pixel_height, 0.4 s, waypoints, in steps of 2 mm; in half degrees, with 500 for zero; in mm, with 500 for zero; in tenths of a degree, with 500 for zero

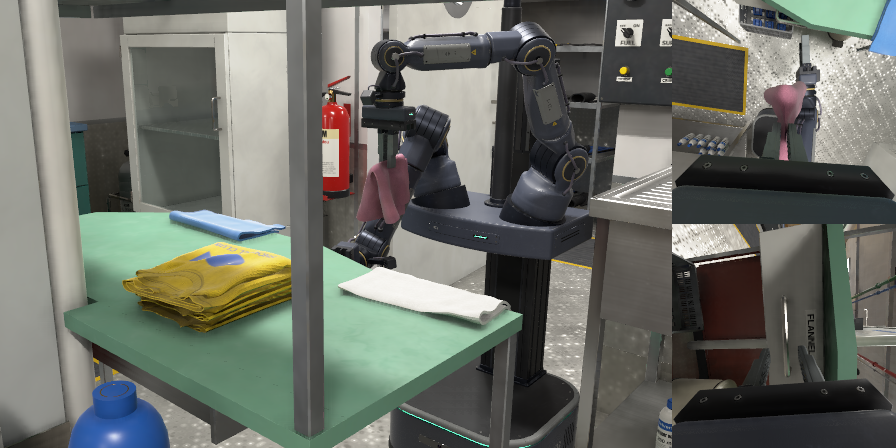R -24 505 1386, -48 14 -86, -7 -99 -12, 39. L 112 253 1485, 0 100 0, -79 0 62, 9. Base. Camera 1267, 0 26 97, 100 0 0

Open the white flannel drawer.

R320290381500500500497 L399162508500502500496 B500500500
